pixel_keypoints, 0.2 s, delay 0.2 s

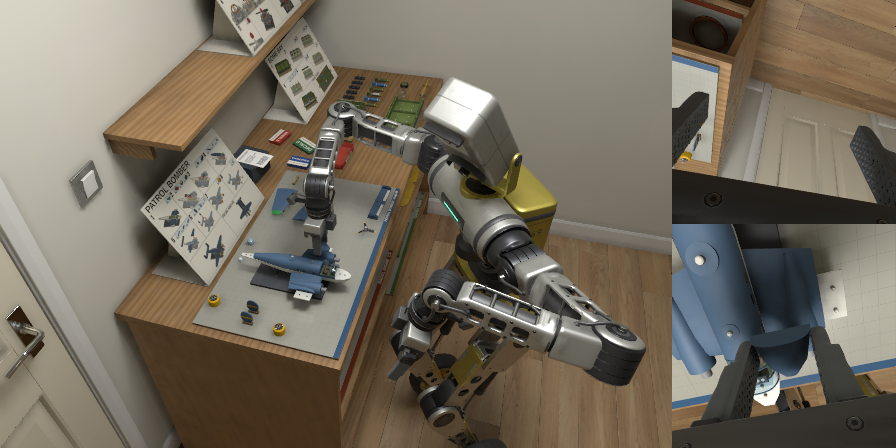R -43 58 1571, 3 74 67, 31 -65 70, 41. L 127 255 1138, -30 65 70, -22 66 -72, 110. Base. Camera 1228, -3 -74 -67

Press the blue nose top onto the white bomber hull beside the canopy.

R503502468501560471507542468 L585638500 B500500500
